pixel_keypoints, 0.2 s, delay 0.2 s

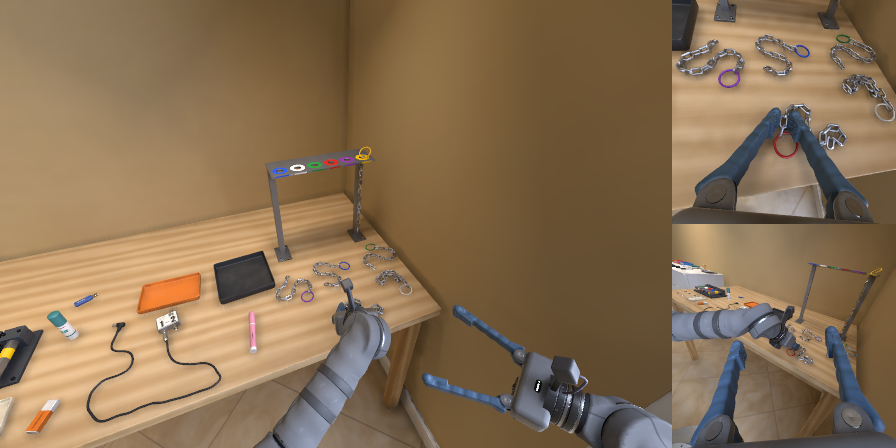R 199 220 520, -78 -26 57, 56 -71 43, 124. L 32 243 817, -11 7 99, 99 -9 12, 11. Camera 702, 0 -81 -59

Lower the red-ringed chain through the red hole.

R682735500 L536594402528583416522584418
